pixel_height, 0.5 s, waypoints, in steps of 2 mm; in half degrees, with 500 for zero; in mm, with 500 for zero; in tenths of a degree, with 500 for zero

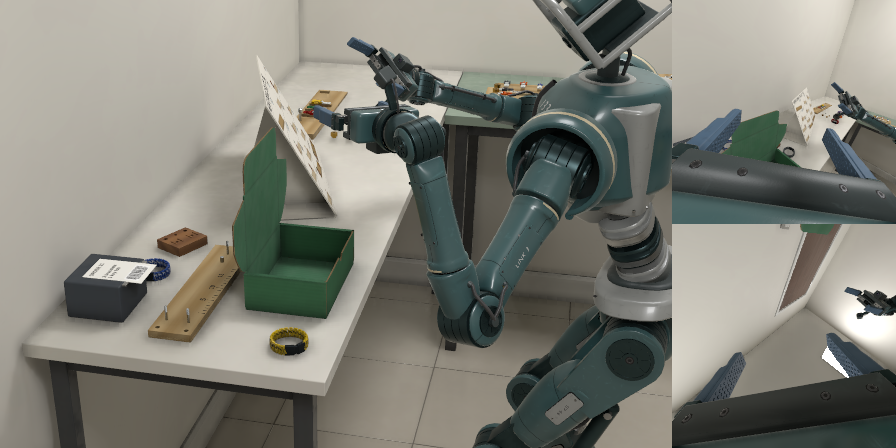R 65 572 2054, -57 -47 -68, 48 49 -73, 110. L 26 533 1623, -46 7 88, 88 8 46, 110. Base. Camera 1739, 0 41 91, 100 0 0

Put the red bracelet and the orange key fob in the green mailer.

R376110541607495580500 L351110603
